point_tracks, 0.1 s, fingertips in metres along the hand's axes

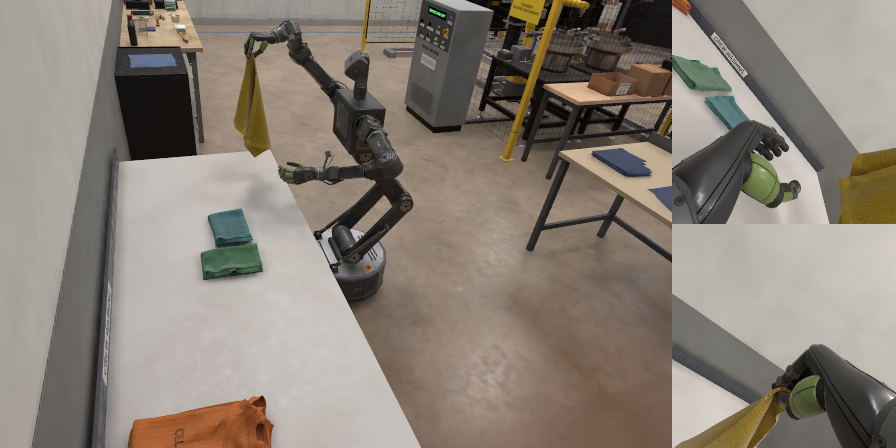R -375 -724 1955, -60 75 28, -73 -36 -59, 0, tips 15 37 124, 24 47 125, 2 47 126, -13 47 122, -27 49 110. L -228 -259 2037, -84 -36 40, 53 -46 71, 45, tips 15 -17 124, 21 -77 125, 4 -77 126, -13 -78 121, -28 -79 110. Base. Camera 2001, 8 -81 -58
0: (263.3, 30.7, 1.921)
1: (249.8, 56.2, 1.961)
2: (245.9, 53.6, 1.949)
3 thumb: (0.015, 0.037, 0.124)
4 index: (0.024, 0.047, 0.125)
5 middle: (0.002, 0.047, 0.126)
6 ring: (-0.013, 0.047, 0.122)
7 little: (-0.027, 0.049, 0.110)
10: (306.1, 173.9, 1.990)
11: (288.6, 162.7, 2.060)
12: (279.7, 168.0, 2.014)
13 thumb: (0.015, -0.017, 0.124)
14 index: (0.021, -0.077, 0.125)
15 middle: (0.004, -0.077, 0.126)
16 ring: (-0.013, -0.078, 0.121)
17 little: (-0.028, -0.079, 0.110)
base: (0.000, 0.000, 0.000)

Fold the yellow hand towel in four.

0: (263.5, 30.8, 1.927)
1: (249.9, 56.3, 1.964)
2: (246.1, 53.7, 1.951)
3 thumb: (0.018, 0.059, 0.115)
4 index: (0.020, 0.034, 0.119)
5 middle: (0.005, 0.041, 0.122)
10: (305.7, 173.5, 1.991)
11: (288.2, 162.3, 2.062)
12: (279.3, 167.6, 2.015)
16 ring: (-0.012, -0.078, 0.121)
17 little: (-0.028, -0.079, 0.109)
